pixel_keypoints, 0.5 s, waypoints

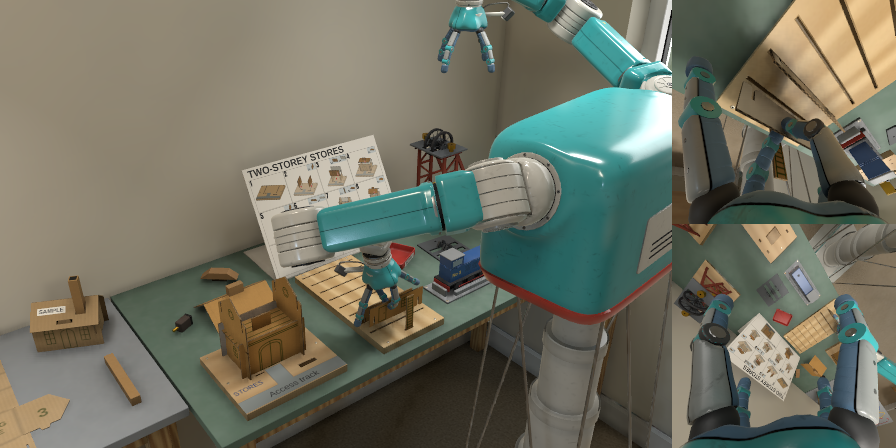R 298 -372 1513, 3 88 47, -75 33 -57, 126, tips 0 -73 123, 72 0 123, 0 72 123, -72 0 123. L 117 177 1474, 22 79 58, -59 -37 72, 0, tips 0 5 123, 88 0 115, 0 -6 123, -85 0 117. Base. Camera 931, -2 -88 -47

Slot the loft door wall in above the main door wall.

R631177500m500500500 L500514439509576444516584440t500492494i491500505m500513492r500500500 B500500500
